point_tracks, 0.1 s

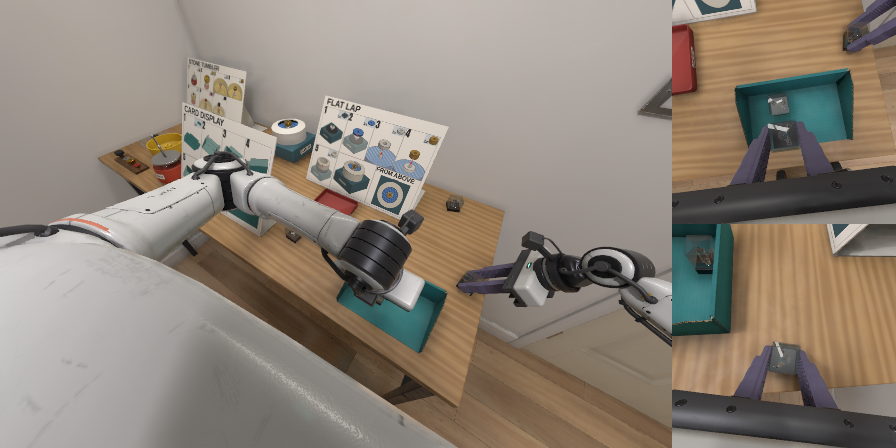R 344 148 577, -35 31 88, 70 -54 47, 39. L 90 136 475, 19 40 90, 84 42 -36, 39. Base. Head 29 49. Camera 1358, 0 -66 -75
0: (518.8, 275.7, 0.471)
1: (463.6, 288.0, 0.563)
2: (473.3, 273.0, 0.591)
10: (376.2, 276.6, 0.368)
11: (390.2, 294.2, 0.465)
12: (365.0, 279.9, 0.486)
base: (0.000, 0.000, 0.000)
head: (0.509, 0.854)

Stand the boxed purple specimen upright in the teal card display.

0: (534.2, 268.7, 0.441)
1: (473.9, 281.5, 0.535)
2: (482.0, 268.5, 0.558)
10: (386.7, 289.4, 0.380)
11: (396.1, 303.0, 0.479)
12: (375.2, 291.0, 0.497)
